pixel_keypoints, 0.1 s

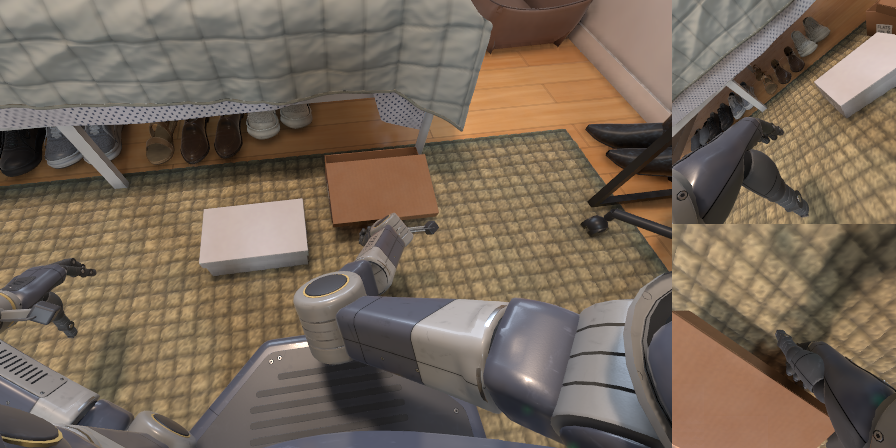R 115 -14 914, -11 -60 79, 6 79 60, 0, tips 65 96 79, 22 61 92, 5 63 97, -12 59 92, -30 53 79. L -488 146 618, 0 53 85, 14 84 -52, 96, tips 15 12 123, 21 -106 124, 4 -106 125, -13 -107 122, -28 -104 102. Camera 866, 0 -52 -85

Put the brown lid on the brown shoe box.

R549519505539476505539484505t499500500i500500499m500499501r500500501l500500500 L194576500236659500252571500
